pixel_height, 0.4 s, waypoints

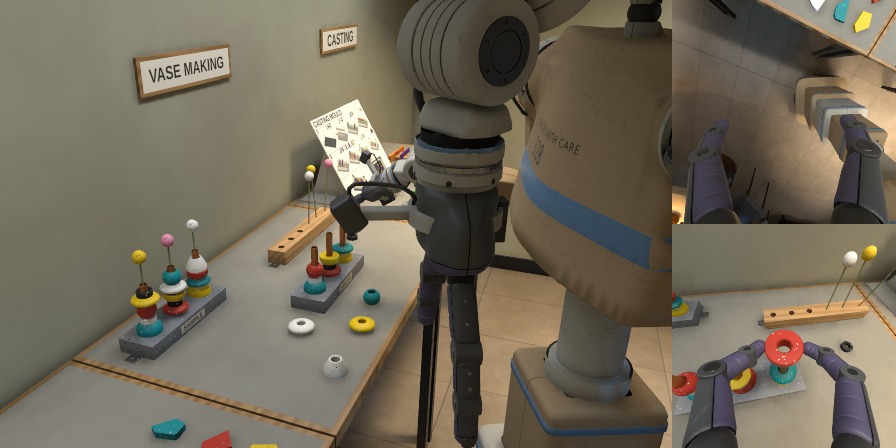R 16 474 1268, -68 58 45, 55 0 83, 40, tips 0 -29 146, 0 28 146. L 83 269 380, 0 100 0, -3 0 100, 126, tips 0 75 146, 0 -74 147. Base. Camera 640, 0 38 93, 100 1 0

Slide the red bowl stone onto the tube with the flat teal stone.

R343217139500500500486t500508498i500489497 L443358371 B500500500
